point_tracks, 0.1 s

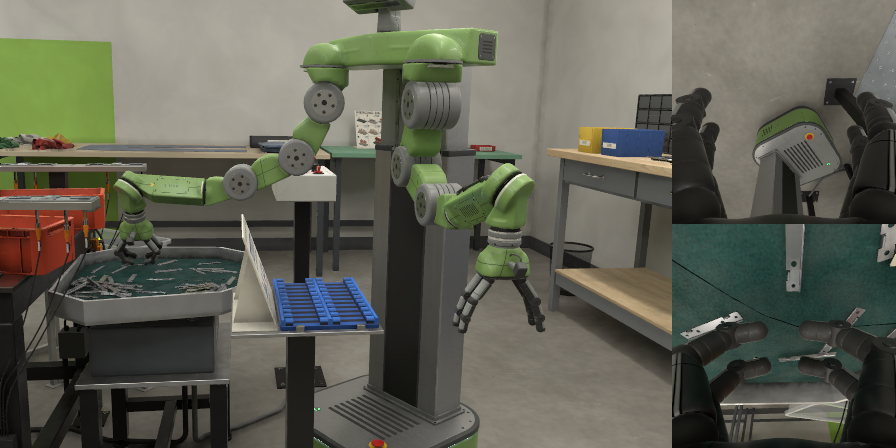R -587 114 1946, -5 86 51, -100 -1 -9, 24, tips 18 -20 131, 18 20 130, -18 20 130, -18 -20 130. L 305 185 1218, -2 98 18, -99 0 -11, 126, tips 18 74 147, 18 -74 147, -18 -74 147, -18 74 147. Base. Camera 514, 2 -98 -18
0: (135.2, 226.6, 1.886)
1: (146.9, 260.9, 1.948)
2: (131.8, 260.9, 1.944)
3: (0.018, -0.020, 0.131)
4: (0.018, 0.020, 0.130)
5: (-0.018, 0.020, 0.130)
6: (-0.018, -0.020, 0.130)
10: (502.0, 259.4, 1.196)
11: (459.7, 322.2, 1.210)
12: (535.0, 321.1, 1.226)
13: (0.018, 0.074, 0.147)
14: (0.018, -0.074, 0.147)
15: (-0.018, -0.074, 0.147)
16: (-0.018, 0.074, 0.147)
base: (0.000, 0.000, 0.000)

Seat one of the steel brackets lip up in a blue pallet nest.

0: (135.0, 226.8, 1.885)
1: (146.7, 261.1, 1.948)
2: (131.6, 261.1, 1.944)
3: (0.018, -0.021, 0.131)
10: (501.9, 259.6, 1.197)
11: (459.7, 322.3, 1.211)
12: (535.0, 321.2, 1.226)
base: (0.000, 0.000, 0.001)
